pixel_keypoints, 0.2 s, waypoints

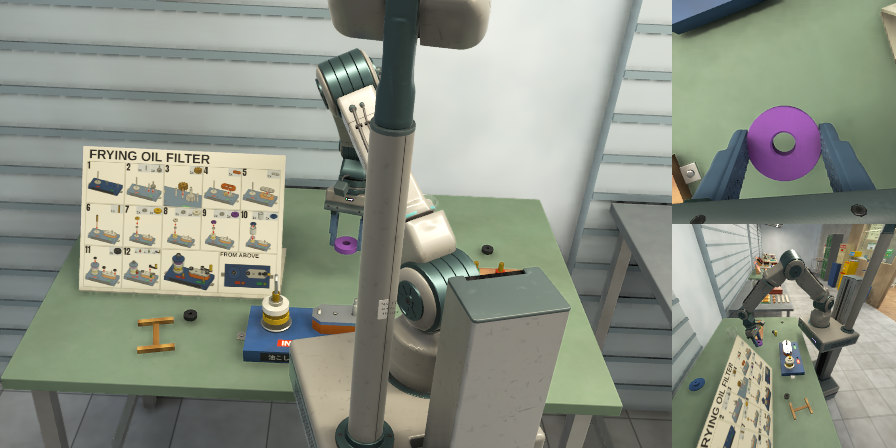R 24 41 1707, -11 95 29, -96 -18 22, 52. Base. Camera 1060, 4 -84 -54

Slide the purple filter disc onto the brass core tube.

R503447469511530470482522469 B500500500
